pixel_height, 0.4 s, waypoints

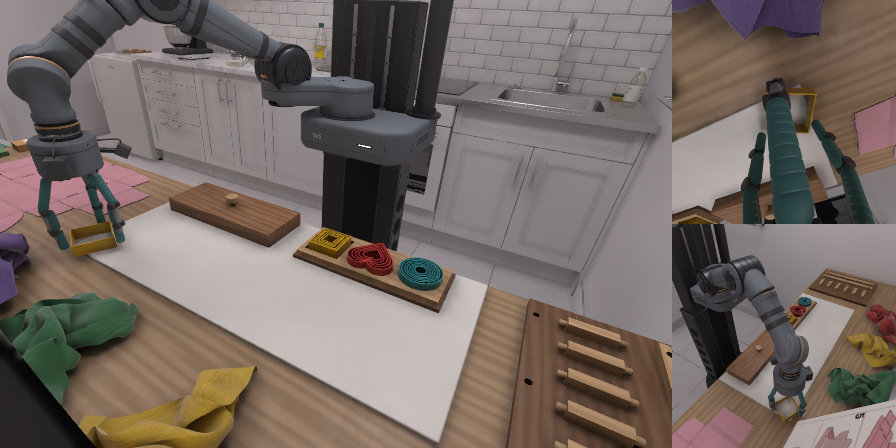R -467 405 621, 1 100 0, -98 1 20, 96. Camera 437, 2 50 86, 100 -4 0

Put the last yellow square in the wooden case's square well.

R094233033500500500488
